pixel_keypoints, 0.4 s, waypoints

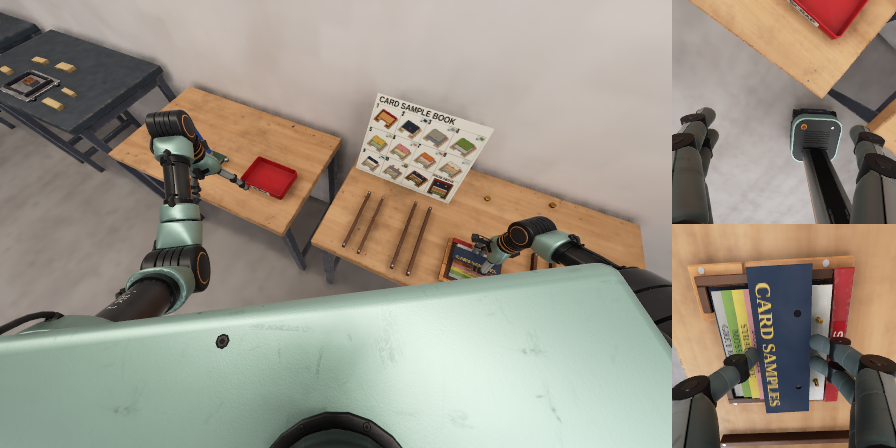R 480 123 761, 0 44 90, 43 -81 40, 47, tips 0 -32 145, 12 32 147, -12 32 146. L -364 -111 709, 0 44 90, 99 -11 5, 126, tips 0 75 145, 12 -74 147, -12 -74 147. Base. Camera 1660, 0 -44 -90

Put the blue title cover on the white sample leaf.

R664535498639564502642544494t500505499i500496500m500496499 L364408501408443501361450501 B500500500
